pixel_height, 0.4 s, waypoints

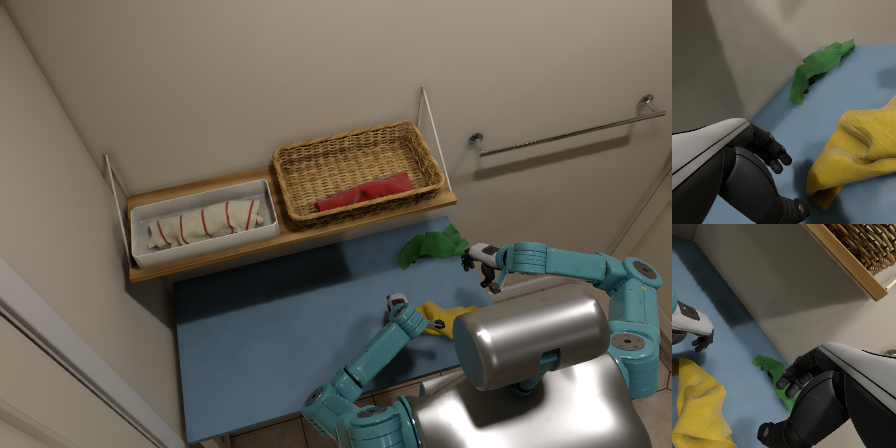R 324 1122 696, 1 100 0, -50 0 87, 44, tips 15 17 124, 21 76 125, 4 76 125. L 132 1307 668, 0 100 0, 20 0 -98, 44, tips 15 -18 124, 21 -76 125, 4 -76 125. Base. Camera 1386, -3 79 61, 100 3 0

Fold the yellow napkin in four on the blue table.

R475274263500500500501t500500500i500500500m500500500 L397327012500499500501t500500500i500500500m500500500 B500500500
